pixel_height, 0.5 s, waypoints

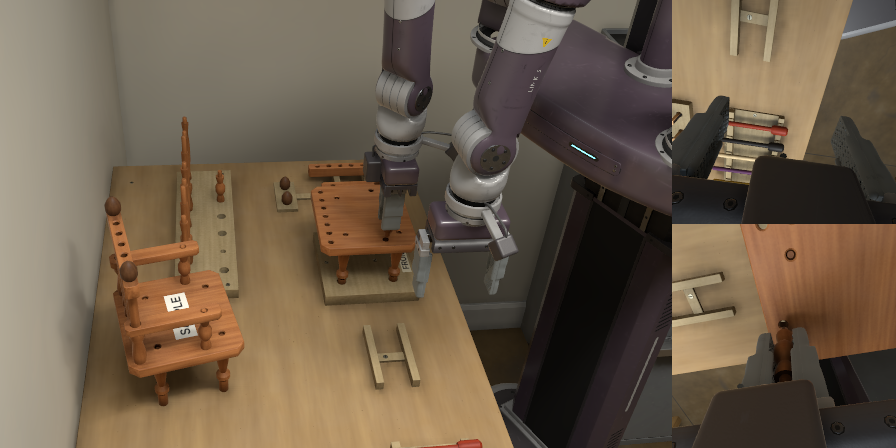R 128 758 1008, 1 100 0, -14 0 99, 16. L 204 721 818, -1 100 0, 99 1 13, 90. Base. Camera 925, 4 61 79, 100 -6 0

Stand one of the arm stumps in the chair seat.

R387222155500500501484 L454282204500500502500 B500500500
